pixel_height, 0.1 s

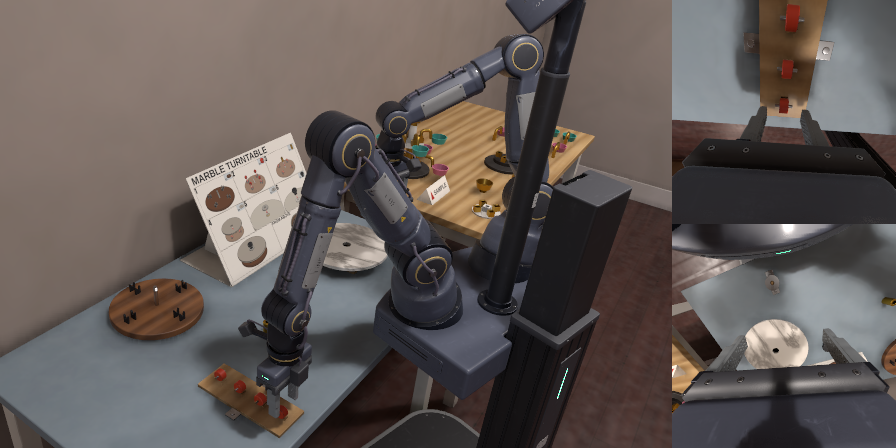R 165 712 1331, 0 100 0, -75 0 -66, 110. L -38 911 866, 1 100 0, 57 0 82, 48. Base. Camera 963, 4 50 86, 100 -7 0

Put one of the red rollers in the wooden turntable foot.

R382204250500500500500 L282405039500500501500 B500500500
